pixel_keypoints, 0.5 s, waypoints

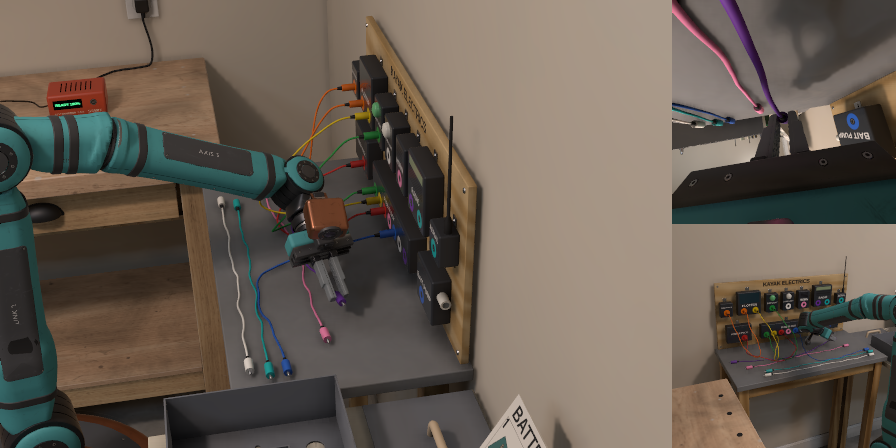R 2 121 1795, 34 87 -35, 92 -23 33, 13. Camera 1088, -3 -85 -52

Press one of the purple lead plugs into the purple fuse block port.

R463492486511560506516552509
